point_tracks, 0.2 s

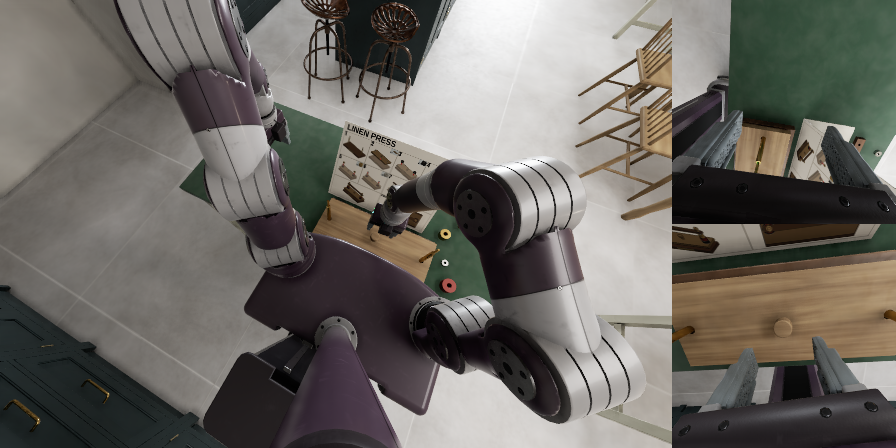R 145 17 720, -4 34 94, 93 35 -8, 64. L -177 -215 668, 0 36 93, 44 -84 32, 92. Base. Camera 854, 0 -36 -93
0: (390.4, 214.5, 0.607)
1: (367.8, 223.7, 0.723)
2: (392.6, 233.1, 0.716)
10: (263.6, 119.0, 0.556)
11: (285.2, 137.4, 0.686)
12: (265.5, 165.0, 0.650)
base: (0.000, 0.000, 0.000)

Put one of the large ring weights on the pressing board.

0: (397.0, 208.4, 0.570)
1: (373.7, 217.9, 0.689)
2: (398.5, 231.3, 0.676)
10: (263.7, 118.9, 0.556)
11: (285.2, 137.3, 0.686)
12: (265.5, 164.9, 0.650)
